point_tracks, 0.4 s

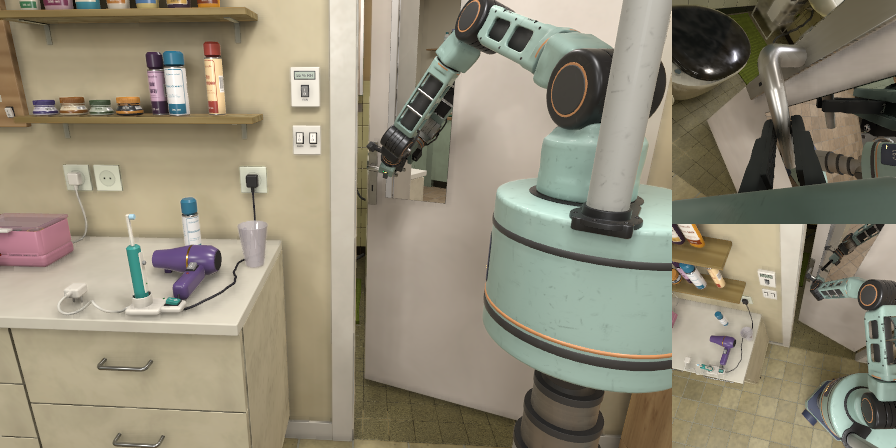R 170 -166 1489, -3 32 95, 42 -86 30, 15. Camera 456, 0 -95 -31
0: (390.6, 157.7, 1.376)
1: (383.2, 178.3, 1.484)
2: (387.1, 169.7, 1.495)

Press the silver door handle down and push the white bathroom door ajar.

0: (390.7, 157.0, 1.374)
1: (382.4, 180.6, 1.479)
2: (389.0, 166.1, 1.497)
